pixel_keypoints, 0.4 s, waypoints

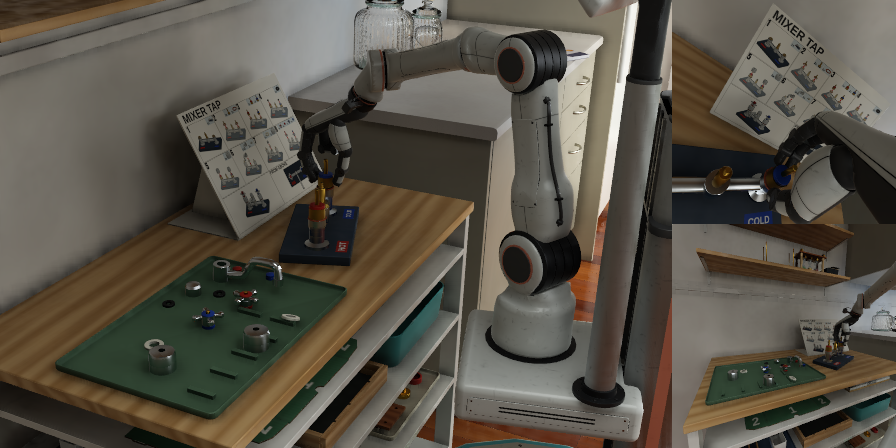R -22 -110 2120, 0 92 40, -83 -22 51, 37, tips 21 37 176, 34 95 178, 9 96 178, -14 57 94, -30 56 85. Base. Camera 857, 1 -92 -40

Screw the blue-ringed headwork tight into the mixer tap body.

R489350501503427506475424495t500499500i500500500r500500499l500500500
